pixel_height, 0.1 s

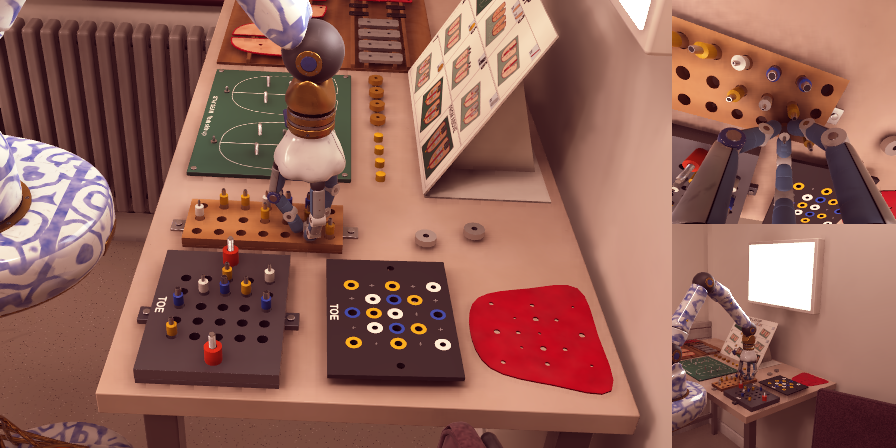R -9 668 930, 0 100 1, 98 0 -22, 10, tips 0 -12 147, 12 6 147, -12 7 147. Base. Camera 702, 3 58 81, 100 -4 0

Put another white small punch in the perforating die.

R306223035500500500490t500502500i496498498m504498499 B500500500
